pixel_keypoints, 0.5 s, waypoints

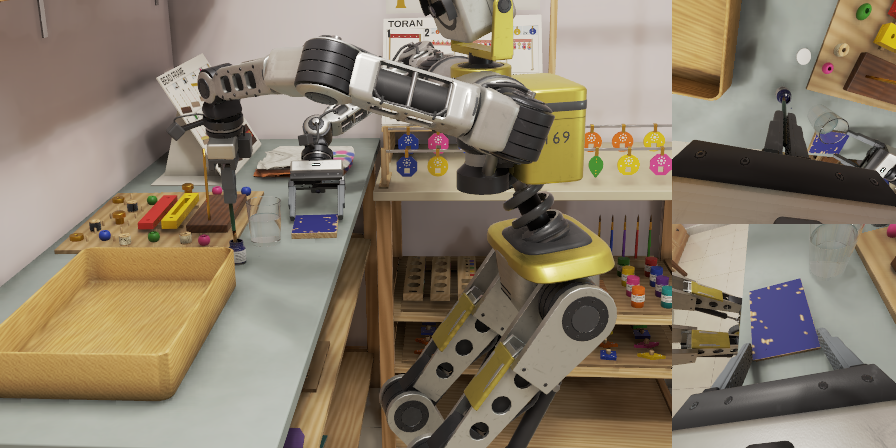R -41 -22 1938, 0 87 -50, -100 2 4, 89. L -189 -53 1660, 3 88 47, 3 -47 88, 5. Base. Camera 591, -4 -95 -31

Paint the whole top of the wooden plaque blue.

R480412500503482500457484500 L387326489395417489393425492 B500500500
